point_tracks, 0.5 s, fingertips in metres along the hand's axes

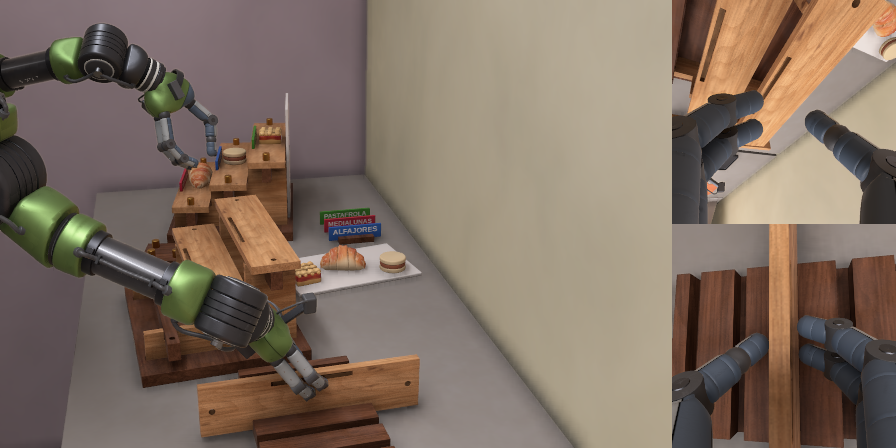R -37 225 1264, 52 66 54, 32 44 -84, 21, tips 0 -20 146, 12 18 146, -12 18 146. L -241 -123 1523, 44 87 21, 70 -48 53, 30, tips 0 24 145, 12 -23 147, -12 -23 147. Base. Camera 753, 0 -93 -37
0: (263.0, 328.2, 1.199)
1: (305.4, 368.6, 1.281)
2: (313.5, 385.1, 1.247)
3 thumb: (0.000, -0.020, 0.146)
4 index: (0.012, 0.018, 0.146)
5 middle: (-0.012, 0.018, 0.146)
10: (165.8, 91.7, 1.497)
11: (209.4, 147.3, 1.536)
12: (187.2, 159.7, 1.510)
13 thumb: (0.000, 0.024, 0.145)
14 index: (0.012, -0.023, 0.147)
15 middle: (-0.012, -0.023, 0.147)
base: (0.000, 0.000, 0.000)

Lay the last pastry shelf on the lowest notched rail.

0: (264.1, 328.2, 1.200)
1: (308.2, 372.6, 1.274)
2: (312.3, 380.6, 1.257)
3 thumb: (0.000, -0.010, 0.144)
4 index: (0.012, 0.011, 0.145)
5 middle: (-0.012, 0.011, 0.145)
10: (165.8, 91.7, 1.497)
11: (209.5, 147.2, 1.536)
12: (187.1, 159.7, 1.509)
15 middle: (-0.012, -0.023, 0.146)
